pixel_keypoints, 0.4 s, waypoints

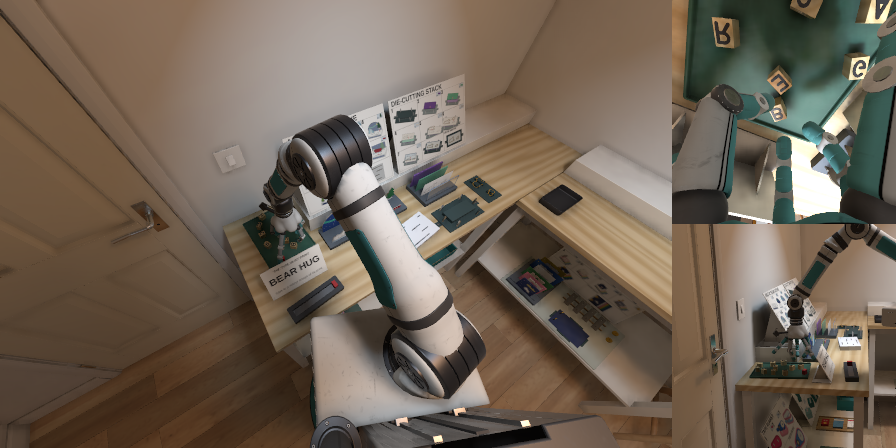R -171 45 957, 0 57 82, 99 -9 6, 41, tips 0 -29 147, 112 -36 130, 17 23 147, -17 23 147, -113 -37 129. Base. Camera 1703, 0 -56 -83

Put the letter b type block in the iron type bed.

R451497507448525507464522507t500500500i501499499m500500500r500500500l500501501 B500500500
